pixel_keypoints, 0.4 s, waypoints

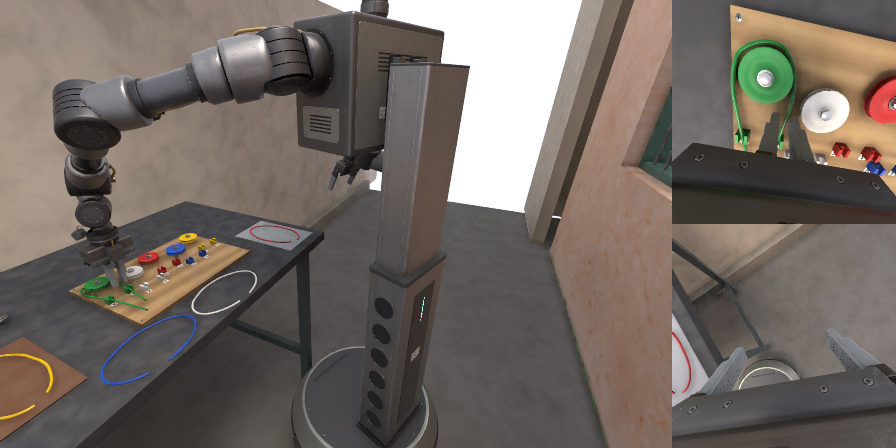R 20 -172 1370, -31 70 65, 70 -29 65, 110. L -604 156 881, 2 91 41, 47 -37 80, 14. Base. Camera 1353, 1 -91 -42

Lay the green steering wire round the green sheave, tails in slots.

R513405500 L271528503291579503278589503 B500500500
